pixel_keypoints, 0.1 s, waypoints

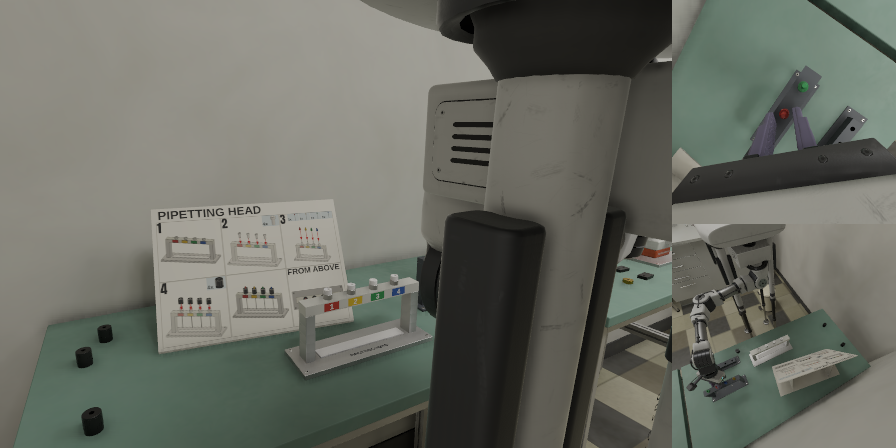R 312 50 1052, 8 83 55, 97 6 -24, 24. Base. Camera 449, 1 -97 -24

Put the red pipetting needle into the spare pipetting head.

R623467500614527497624527502 B499500500
